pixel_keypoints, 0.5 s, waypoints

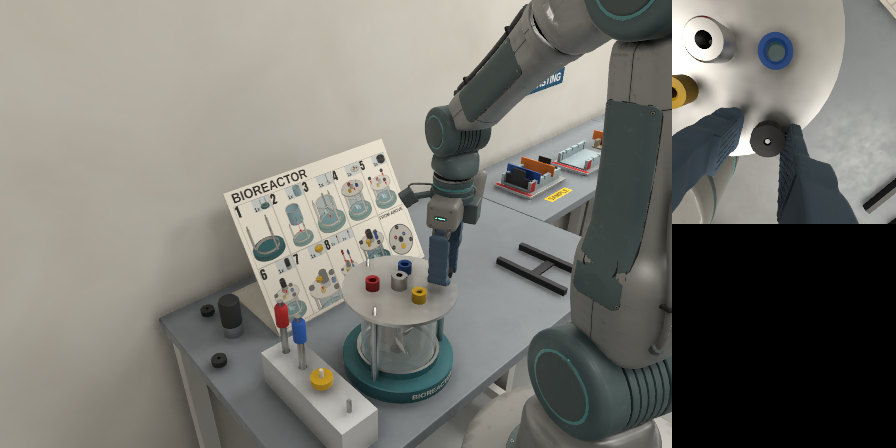R 192 72 895, 4 87 50, 46 -46 76, 36. Base. Camera 698, -4 -87 -49

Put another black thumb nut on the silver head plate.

R612444483605553479610524488 B500500500
